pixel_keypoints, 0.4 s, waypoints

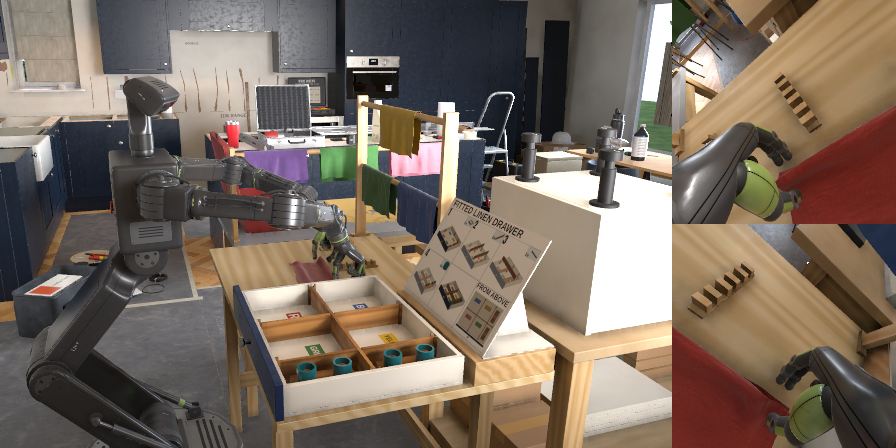R 27 176 1839, -23 95 20, 92 15 36, 37, tips 15 21 124, 24 73 126, 6 73 125, -10 40 66, -22 39 57. L -47 114 2050, -24 95 20, -92 -15 -36, 37, tips 15 -21 125, 24 -73 126, 6 -73 126, -10 -40 66, -22 -39 59. Base. Camera 717, 0 -96 -28

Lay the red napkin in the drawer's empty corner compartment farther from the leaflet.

R519523500504576502518578500t500500500i500501500m500499500r500500500l500500502 L496494500483542501495544499t500500500i500500500m500500500r500500500l500499500 B500500500
